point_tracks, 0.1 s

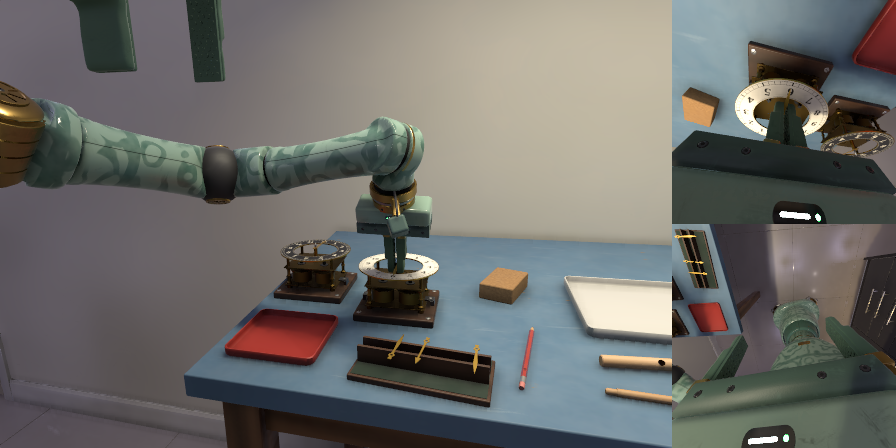R -97 -98 271, 3 97 25, -12 25 -96, 110. L 100 66 770, 11 83 55, -96 -6 27, 4. Camera 352, -4 -97 -25
0: (139.6, -188.8, 0.241)
1: (210.2, 64.0, 0.334)
2: (101.7, 42.1, 0.209)
10: (392.7, 201.0, 0.703)
11: (388.2, 262.2, 0.773)
12: (402.5, 263.3, 0.766)

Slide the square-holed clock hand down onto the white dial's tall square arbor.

0: (139.7, -188.4, 0.242)
1: (210.3, 64.1, 0.334)
2: (102.0, 42.2, 0.209)
10: (393.2, 201.9, 0.704)
11: (385.6, 262.8, 0.775)
12: (405.9, 264.5, 0.766)
